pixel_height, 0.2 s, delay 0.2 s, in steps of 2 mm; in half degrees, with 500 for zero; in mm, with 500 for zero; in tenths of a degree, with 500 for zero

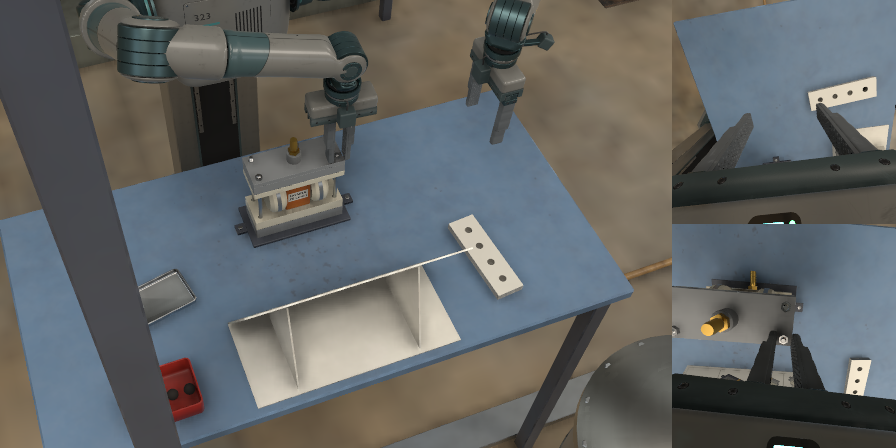R 50 1341 1157, -1 100 0, 96 0 29, 22. L 343 1302 1224, 0 100 0, 36 0 -93, 98. Base. Camera 2420, 3 81 59, 100 -3 0

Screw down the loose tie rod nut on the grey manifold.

R337152539500382500500 L483118559 B500500500
